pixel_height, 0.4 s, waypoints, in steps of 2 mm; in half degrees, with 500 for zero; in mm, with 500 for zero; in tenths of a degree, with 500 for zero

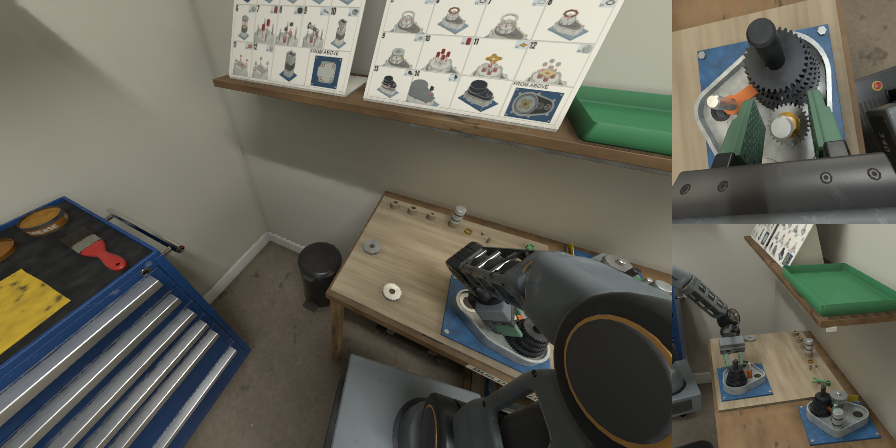R 390 513 194, 63 71 -31, -46 1 -89, 42. Base. Camera 1408, 0 72 69, 100 0 0

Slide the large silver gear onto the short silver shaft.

R490308455500500500523 B500500499
